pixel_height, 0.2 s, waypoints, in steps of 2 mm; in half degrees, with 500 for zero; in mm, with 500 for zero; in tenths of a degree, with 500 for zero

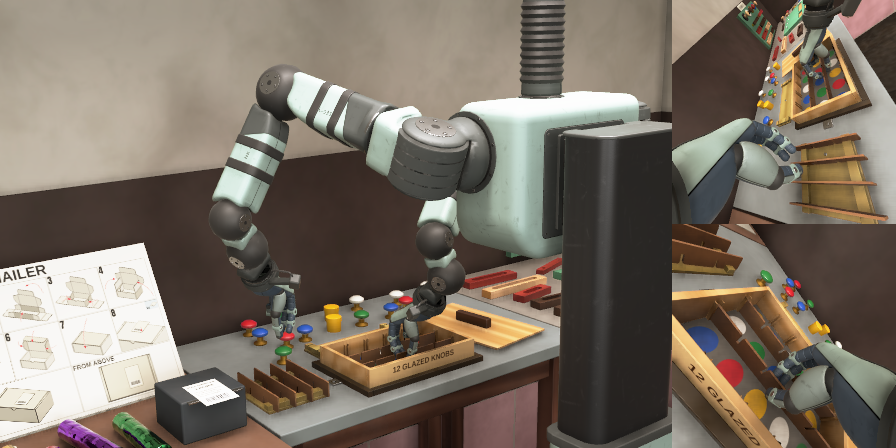R 118 640 1644, -1 100 0, -64 -1 77, 13, tips 13 26 104, 20 52 105, 5 52 105, -8 34 55. L -112 541 1521, 1 100 0, -34 0 -94, 13, tips 13 -26 104, 20 -52 105, 5 -52 105, -8 -34 55. Base. Camera 1451, -1 22 97, 100 3 0

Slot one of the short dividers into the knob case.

R405332426500497500499t500500500i500500500m500500500r500500501 L271340446501524500499t500500500i500500500m500500500r500500500 B500500500
